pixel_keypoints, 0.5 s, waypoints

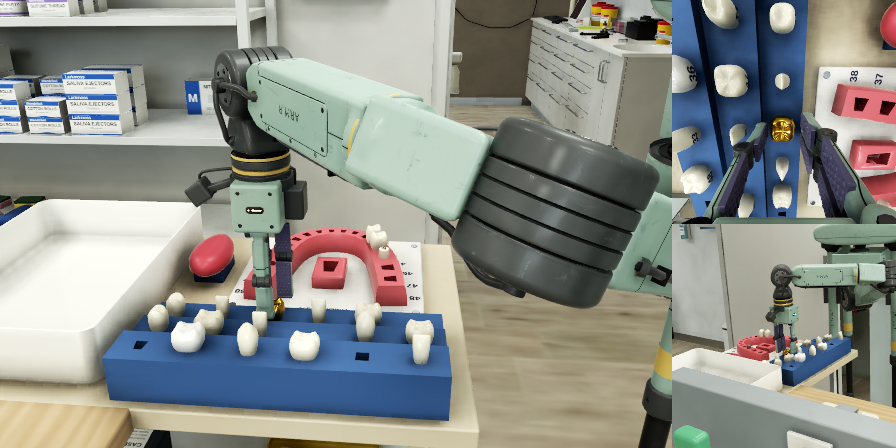R -78 81 721, 2 92 38, 11 -38 92, 39. Base. Camera 402, -1 -92 -38

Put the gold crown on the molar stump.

R428457508429618508439582507 B500500500
